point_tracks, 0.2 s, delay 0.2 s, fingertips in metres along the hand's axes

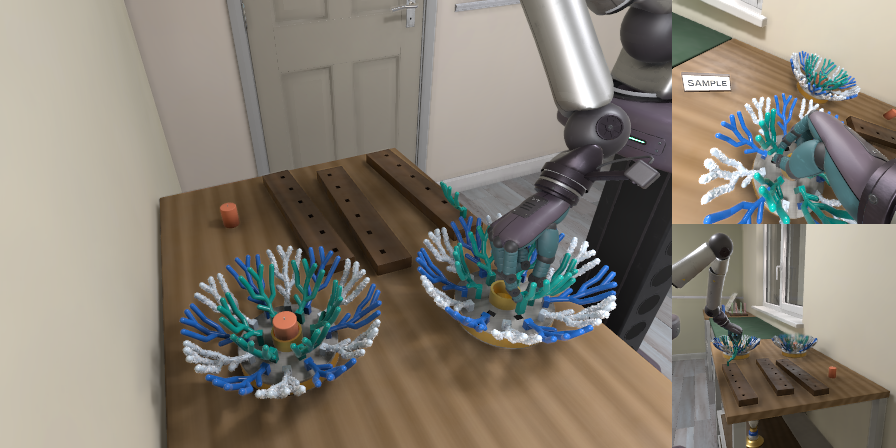R 264 95 600, 11 95 30, -97 17 -18, 0, tips 15 37 124, 16 58 125, 7 45 62, -10 43 56, -22 42 51. Base. Camera 508, -6 -82 -57
0: (525.4, 208.6, 0.564)
1: (529.5, 289.3, 0.602)
2: (516.8, 292.1, 0.598)
3 thumb: (0.015, 0.037, 0.124)
4 index: (0.016, 0.058, 0.125)
5 middle: (0.007, 0.045, 0.062)
6 ring: (-0.010, 0.043, 0.056)
7 little: (-0.022, 0.042, 0.051)
base: (0.000, 0.000, 0.000)

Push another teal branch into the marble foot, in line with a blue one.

0: (523.5, 215.8, 0.570)
1: (527.6, 295.1, 0.608)
2: (515.1, 298.0, 0.604)
3 thumb: (0.016, 0.051, 0.119)
4 index: (0.018, 0.045, 0.121)
7 little: (-0.021, 0.042, 0.051)
